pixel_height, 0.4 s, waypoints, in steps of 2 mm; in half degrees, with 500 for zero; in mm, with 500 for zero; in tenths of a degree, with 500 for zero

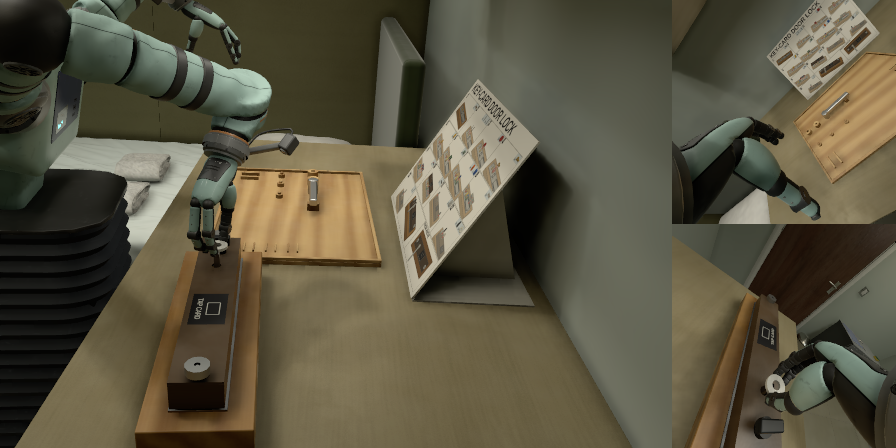R -145 390 777, 3 100 -3, -42 -1 -91, 19, tips 12 23 105, 20 56 106, 6 54 105. L -246 243 1329, 0 100 0, -99 0 -12, 81, tips 13 10 103, 18 -89 104, 3 -90 105. Base. Camera 1327, 2 41 91, 100 -5 0

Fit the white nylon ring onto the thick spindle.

R213245466500500500486t502513497i499493498m500496499 L210058542500500500500 B500500500
